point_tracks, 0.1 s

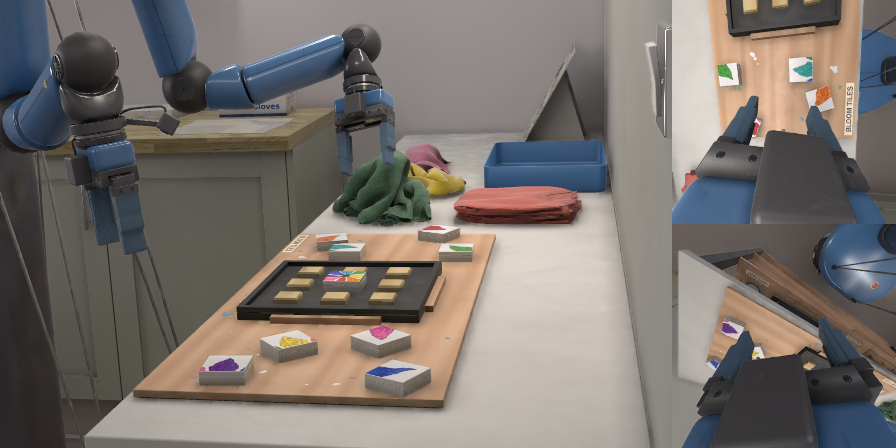R -273 18 1363, 15 97 19, -49 -9 86, 94. L 54 -104 1861, 5 96 -27, -88 17 45, 70. Base. Camera 459, -5 -98 -22
0: (100.9, 144.1, 1.340)
1: (134.2, 242.4, 1.314)
2: (105.1, 233.2, 1.412)
10: (362.5, 97.9, 1.893)
11: (343.2, 167.6, 1.881)
12: (389.8, 157.6, 1.841)
base: (0.000, 0.000, 0.000)

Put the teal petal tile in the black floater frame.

0: (100.8, 144.1, 1.340)
1: (134.1, 242.4, 1.314)
2: (105.0, 233.2, 1.412)
10: (355.2, 110.6, 1.873)
11: (329.9, 177.6, 1.846)
12: (379.5, 170.6, 1.814)
